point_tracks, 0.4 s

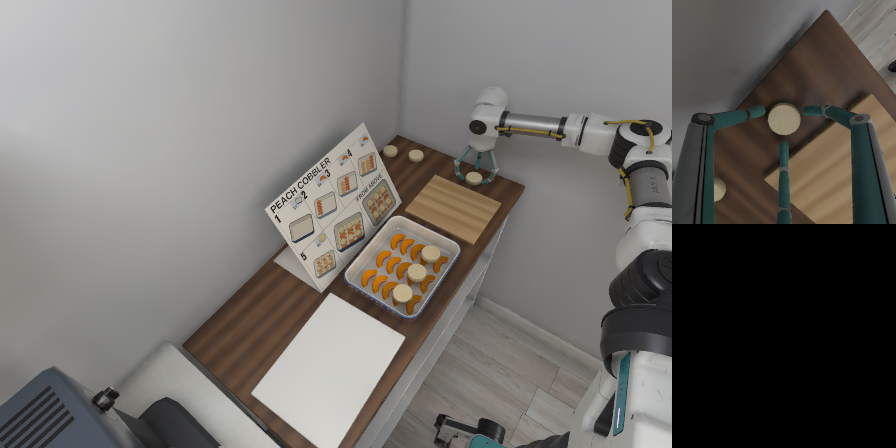R 468 -167 1343, 13 57 81, -38 78 -49, 66, tips 0 -40 200, 34 20 199, -34 20 199. Base. Camera 989, -7 -63 -77
0: (479.3, 148.0, 1.246)
1: (476.1, 164.6, 1.365)
2: (470.7, 183.1, 1.322)
3: (0.000, -0.040, 0.200)
4: (0.034, 0.020, 0.199)
5: (-0.034, 0.020, 0.199)
base: (0.000, 0.000, 0.000)

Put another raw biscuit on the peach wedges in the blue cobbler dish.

0: (478.7, 151.3, 1.257)
1: (475.7, 167.5, 1.375)
2: (470.3, 185.9, 1.333)
4: (0.035, 0.020, 0.199)
